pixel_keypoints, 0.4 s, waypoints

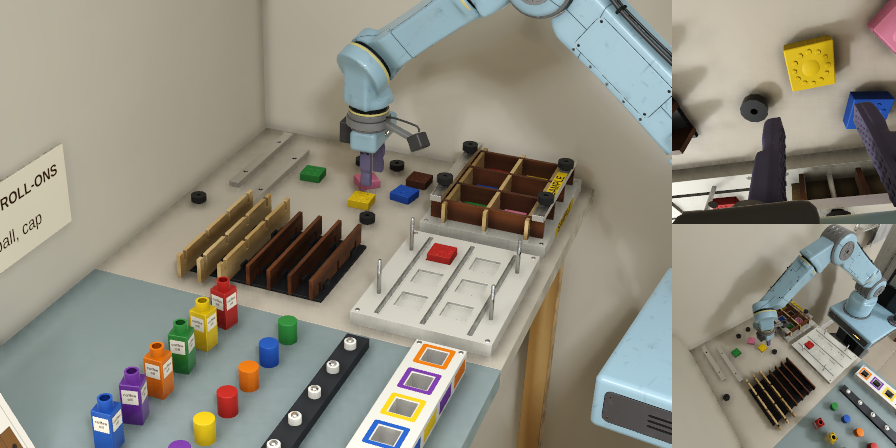R 50 -75 1783, -1 88 48, 37 -44 82, 45. Camera 855, 1 -88 -48

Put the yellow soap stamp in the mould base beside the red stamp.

R523361520514474520527449519
